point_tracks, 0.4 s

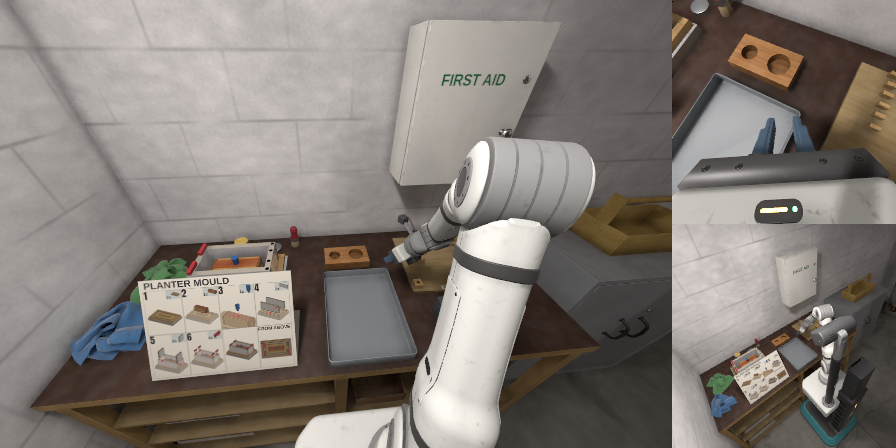R 193 118 787, -33 40 85, 81 -34 48, 24. Base. Head -5 36. Camera 704, 0 -81 -59
0: (411.2, 245.9, 0.685)
1: (385.5, 259.3, 0.777)
2: (394.3, 254.1, 0.798)
base: (0.000, 0.000, 0.000)
head: (-0.086, 0.627)

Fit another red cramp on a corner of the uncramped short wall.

0: (443.0, 247.6, 0.690)
1: (415.5, 258.9, 0.789)
2: (425.0, 255.0, 0.805)
